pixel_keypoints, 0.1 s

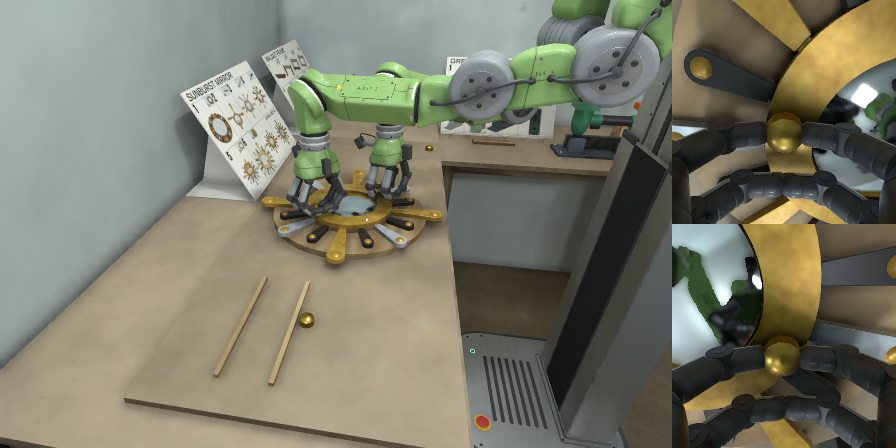R 125 -61 962, 6 87 48, 59 -42 69, 17, tips 19 -17 131, 18 16 131, -18 7 126, -18 -6 126. L -36 -23 899, 4 88 47, 84 -28 46, 17, tips 19 16 131, 18 -17 131, -18 -6 126, -18 6 125. Base. Camera 1304, 0 -85 -52

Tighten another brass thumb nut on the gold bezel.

R550386497545462505553459486t500510494i500485492m500495497r500504497 L476405498484483488473483506t499491495i500515493m500503499r500497499 B500500500
